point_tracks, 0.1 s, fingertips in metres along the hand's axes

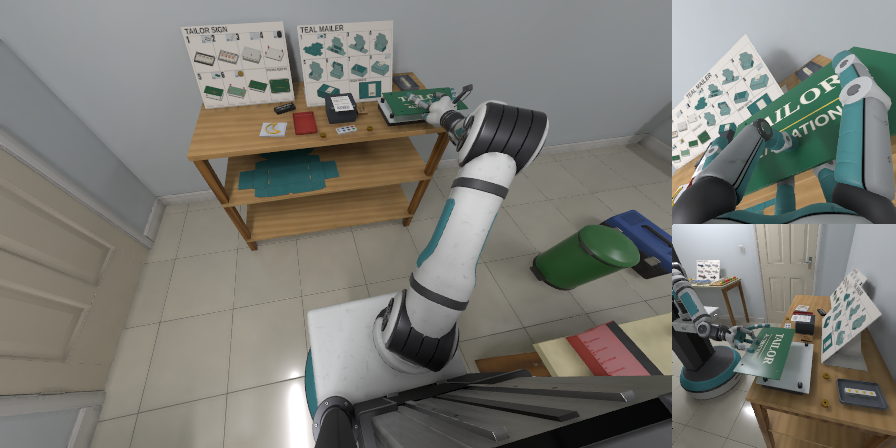R 360 -477 869, -17 -75 64, 2 65 76, 32, tips 0 13 128, 86 -28 146, 14 26 156, -13 26 156, -85 -28 147. Base. Head -11 55. Camera 1364, 0 -57 -82
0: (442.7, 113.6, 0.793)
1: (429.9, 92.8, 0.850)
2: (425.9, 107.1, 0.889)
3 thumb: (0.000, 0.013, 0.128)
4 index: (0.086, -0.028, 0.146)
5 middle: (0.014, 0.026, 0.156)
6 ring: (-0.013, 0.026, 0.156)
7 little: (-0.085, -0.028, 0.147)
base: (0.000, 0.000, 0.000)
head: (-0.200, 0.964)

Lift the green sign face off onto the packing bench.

0: (450.5, 123.0, 0.760)
1: (435.8, 102.9, 0.822)
2: (432.7, 113.1, 0.850)
3 thumb: (0.000, 0.021, 0.120)
5 middle: (0.013, 0.018, 0.155)
6 ring: (-0.013, 0.018, 0.155)
7 little: (-0.086, -0.027, 0.147)
